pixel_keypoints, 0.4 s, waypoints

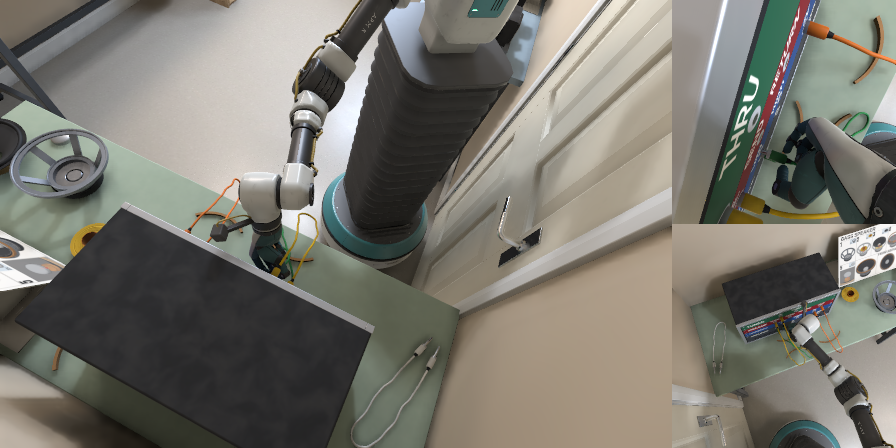R -126 127 733, 45 86 24, -61 10 79, 9, tips 16 30 106, 19 63 108, 7 45 64, -10 42 57, -22 41 52. Base. Camera 1632, 12 -46 -88

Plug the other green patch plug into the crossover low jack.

R419509506451577502442576509t501500501i499502500m499499509r500498505l501497505 B500500500
